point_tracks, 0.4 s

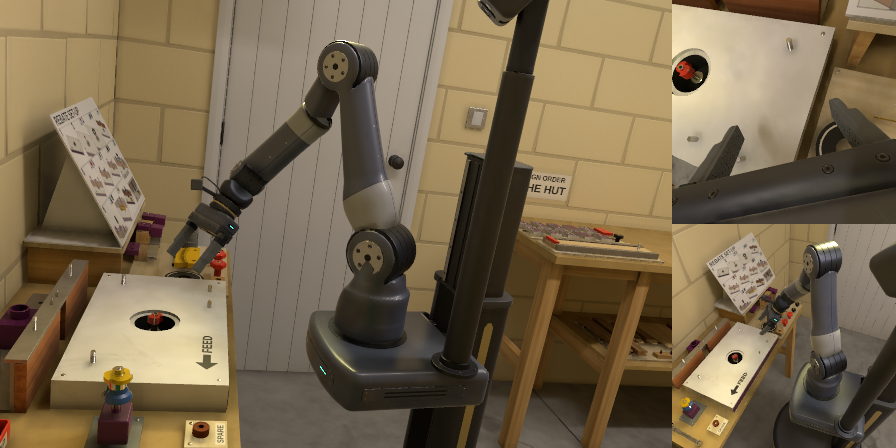R -321 73 1283, -57 79 -23, -68 -30 68, 97. Base. Camera 542, 15 -95 -26
0: (219.5, 213.1, 1.310)
1: (199.1, 266.6, 1.243)
2: (171.3, 248.3, 1.322)
base: (0.000, 0.000, 0.000)

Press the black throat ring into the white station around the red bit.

0: (218.3, 207.8, 1.378)
1: (202.9, 260.6, 1.318)
2: (175.5, 243.9, 1.396)
